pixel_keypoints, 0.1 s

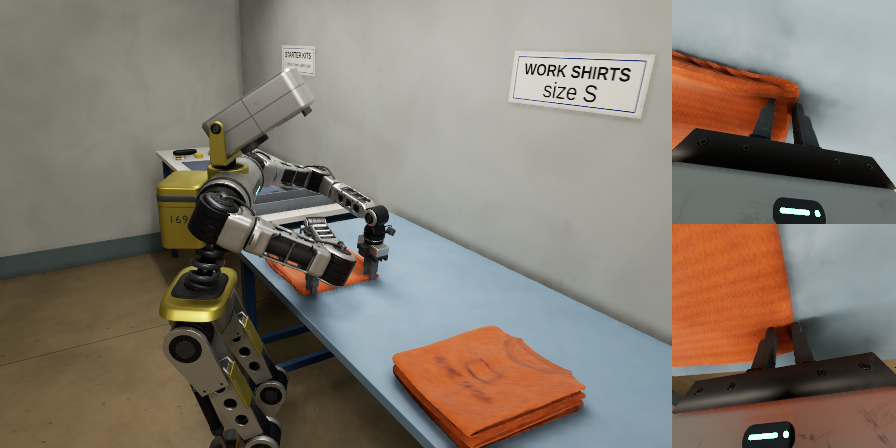R -76 197 1515, -7 90 43, 50 41 -76, 21. L 111 164 1619, -8 90 42, 50 40 -77, 24. Base. Camera 724, 2 -94 -34

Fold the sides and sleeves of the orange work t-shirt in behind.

R477544502472590499477598504 L535525502535576504529569499 B500500500
